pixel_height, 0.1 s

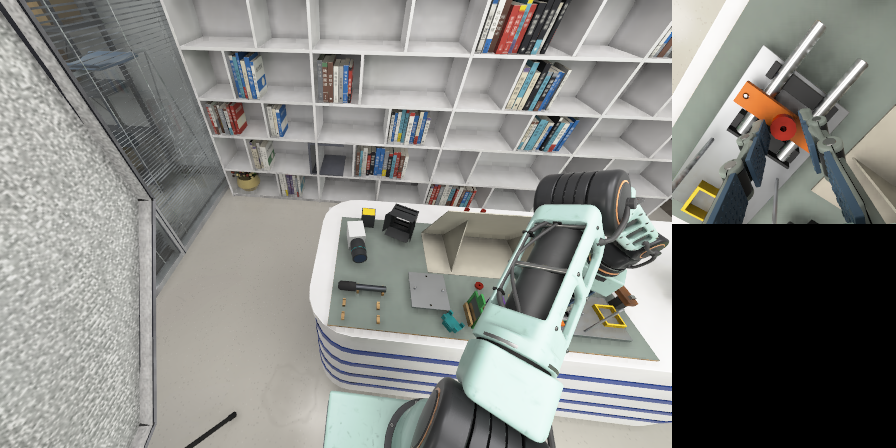R 653 700 363, 0 100 0, -72 0 69, 35. Base. Camera 786, 0 72 70, 100 0 0

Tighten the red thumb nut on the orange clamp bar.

R556301086500494500501 B500500500
